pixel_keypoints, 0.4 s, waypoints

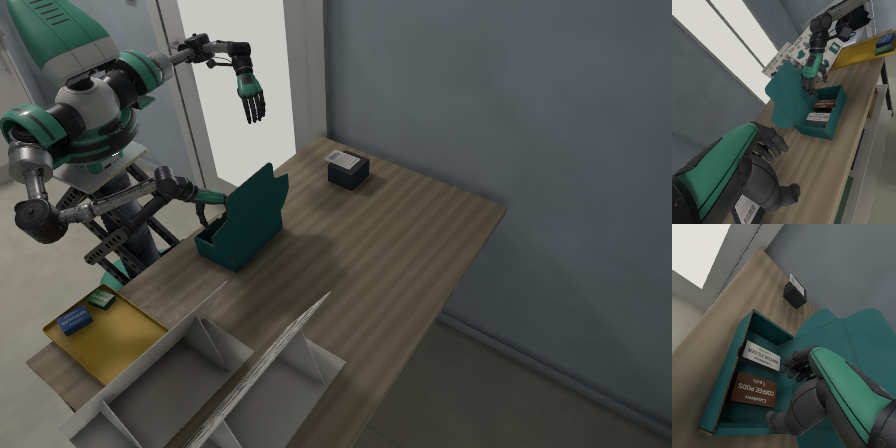R -356 -10 1446, 15 82 55, 79 -44 44, 58, tips 15 10 124, 21 83 126, 4 84 126, -12 84 121, -28 86 109. L -295 -368 1626, 7 83 56, -31 -52 80, 50, tips 14 -15 124, 21 -79 125, 4 -80 125, -13 -80 122, -27 -82 109. Base. Camera 1931, -1 -73 -69

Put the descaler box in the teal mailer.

R333472465327529471357522456t500499500i500502500m500501500r500503500l500502500 L407286500411332503415344498t500500500i500500500m500500500r500500500l500500500 B500500500
